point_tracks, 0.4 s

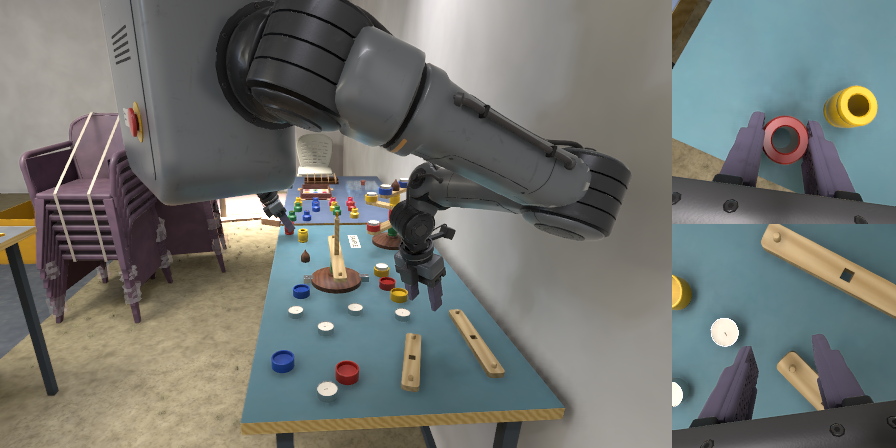R 197 165 859, 24 82 53, 67 25 -70, 50. L -178 8 1482, 48 76 44, 33 31 -89, 35. Base. Camera 1336, 1 -95 -33
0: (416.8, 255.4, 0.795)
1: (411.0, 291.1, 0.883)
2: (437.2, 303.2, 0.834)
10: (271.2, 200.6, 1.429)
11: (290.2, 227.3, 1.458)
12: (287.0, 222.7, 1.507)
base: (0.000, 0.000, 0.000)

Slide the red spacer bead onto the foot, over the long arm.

0: (416.6, 255.4, 0.796)
1: (410.8, 291.1, 0.883)
2: (437.0, 303.3, 0.835)
10: (276.1, 187.5, 1.377)
11: (294.7, 215.8, 1.400)
12: (294.1, 212.6, 1.438)
